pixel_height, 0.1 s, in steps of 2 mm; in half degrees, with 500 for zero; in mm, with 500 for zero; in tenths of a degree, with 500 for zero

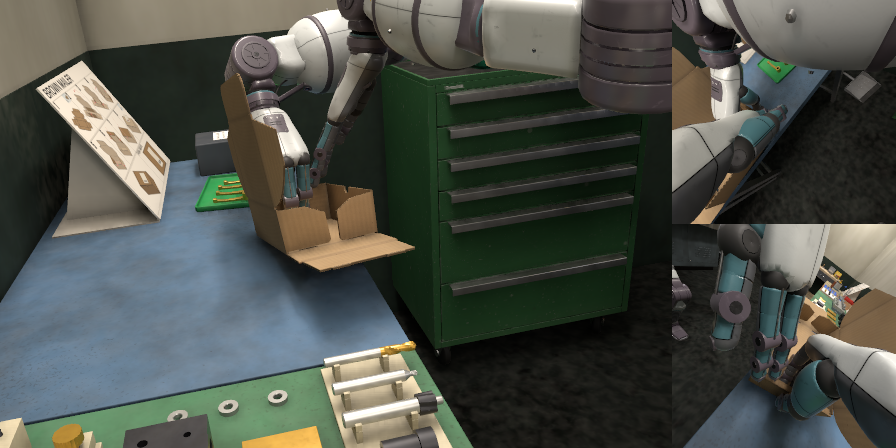R -103 358 965, -2 100 3, 33 4 -94, 7, tips 20 47 153, 30 73 153, 6 76 153. L 61 276 972, 49 87 -7, 86 -49 -12, 36, tips 73 -128 92, 37 -177 120, 11 -192 123. Base. Camera 1243, -3 38 92, 100 9 0

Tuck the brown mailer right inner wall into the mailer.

R292209441500500499493t503511497i500497499m500499499 L386159478498498489498t500500500m491504504 B500500500
